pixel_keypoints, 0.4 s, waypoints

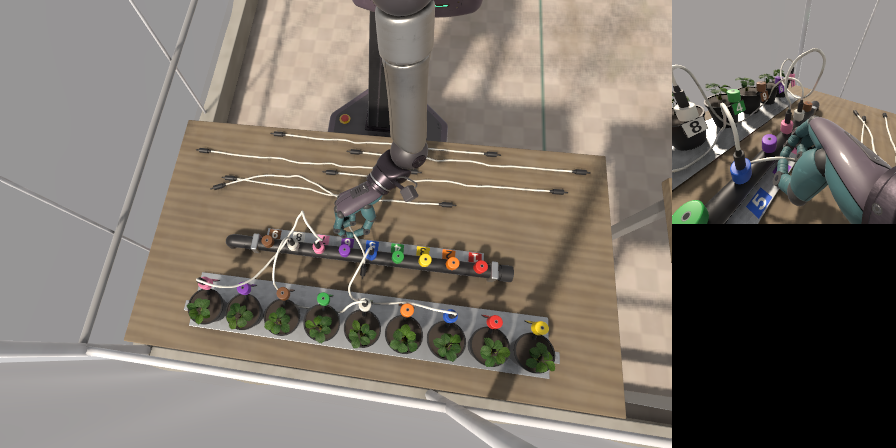R 34 31 896, -4 79 61, -98 8 -17, 0, tips 18 35 106, 20 49 107, 6 45 63, -10 43 56, -22 41 51. Base. Camera 909, -7 -31 -95

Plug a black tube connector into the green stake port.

R515432494516499492508500492t501513494i503488492m500500500r500500500l500500501 B500500500
